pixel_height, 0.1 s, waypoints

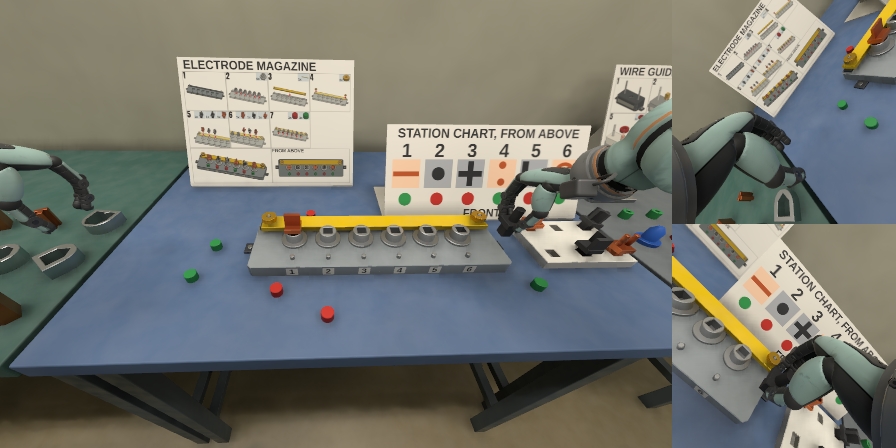R 298 247 308, -4 100 4, -4 -4 100, 23, tips 13 21 104, 17 56 106, 3 57 105. L -359 205 253, 0 100 0, -16 0 -99, 35, tips 13 -15 105, 17 -63 106, 4 -63 105. Base. Head -3 18. Camera 342, 1 65 76, 100 -2 0

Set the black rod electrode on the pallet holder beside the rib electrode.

R492214100495501495486t501519495i500487496m500494498 L063212137500500500501t500501499m500500500 B500500500 E500501
